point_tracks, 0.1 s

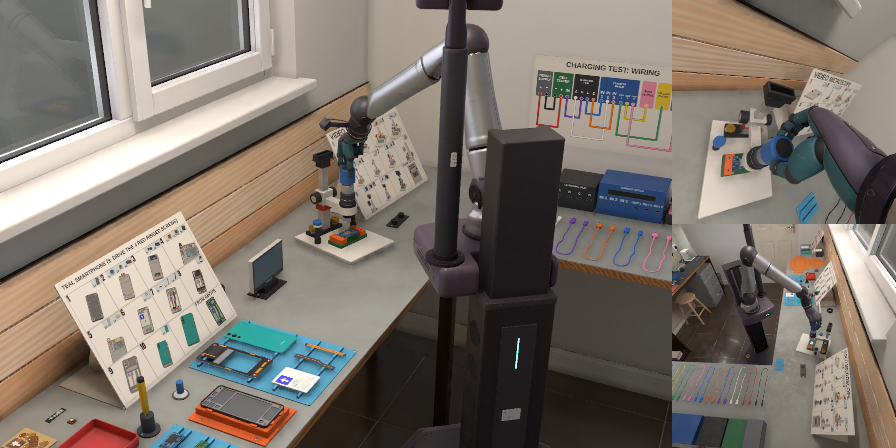R 32 -157 2291, 0 91 42, -26 -40 88, 37, tips 16 20 124, 24 71 126, 6 72 125, -10 43 56, -22 42 51. Base. Camera 1053, -1 -91 -42
0: (346.2, 128.5, 2.241)
1: (348.8, 171.9, 2.266)
2: (343.4, 165.1, 2.316)
3: (0.016, 0.020, 0.124)
4: (0.024, 0.071, 0.126)
5: (0.006, 0.072, 0.125)
6: (-0.010, 0.043, 0.056)
7: (-0.022, 0.042, 0.051)
base: (0.000, 0.000, 0.000)

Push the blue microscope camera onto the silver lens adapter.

0: (346.3, 130.5, 2.243)
1: (348.2, 173.0, 2.275)
2: (344.2, 167.9, 2.312)
3: (0.018, 0.049, 0.116)
4: (0.022, 0.056, 0.122)
5: (0.006, 0.058, 0.121)
6: (-0.010, 0.042, 0.056)
7: (-0.021, 0.041, 0.052)
